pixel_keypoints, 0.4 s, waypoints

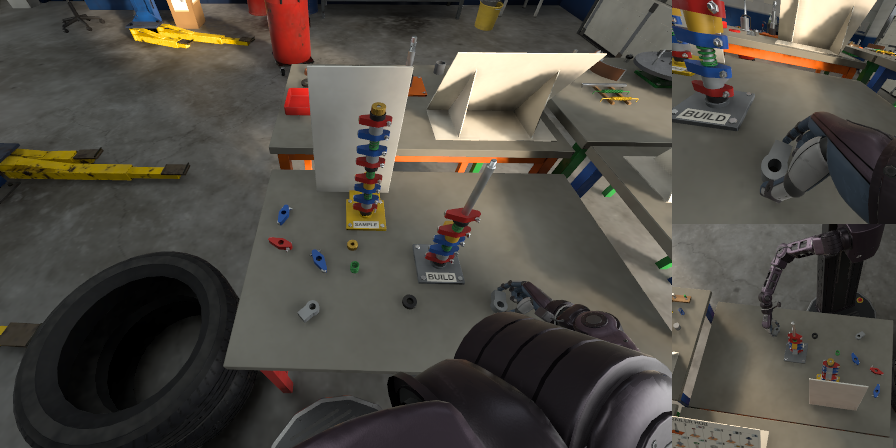R 407 188 694, -47 41 78, 32 -75 58, 38, tips 12 4 104, 13 73 105, 5 37 62, -8 33 55, -18 33 50. Base. Head -28 52. Camera 1404, 0 -62 -79

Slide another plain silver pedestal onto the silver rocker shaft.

R715597506663632502663596508t500500500i500502500m500500500r500500499l500500500 B500500500 E500500
